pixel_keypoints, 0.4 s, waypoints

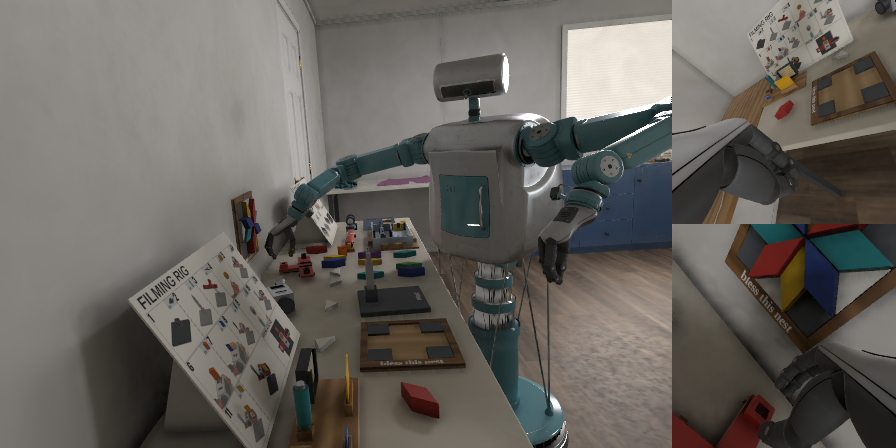R -188 106 1537, 8 98 19, -99 10 -11, 42, tips 15 18 124, 24 75 126, 7 75 125. L 429 101 852, 8 98 19, 85 -17 51, 0, tips 15 -44 124, 24 -51 125, 6 -53 125. Base. Camera 454, -8 -98 -19

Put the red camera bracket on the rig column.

R443508503458555503437559502t500500500i500500500m500500500 L718486500t501497499i500502500m500501500 B500500500
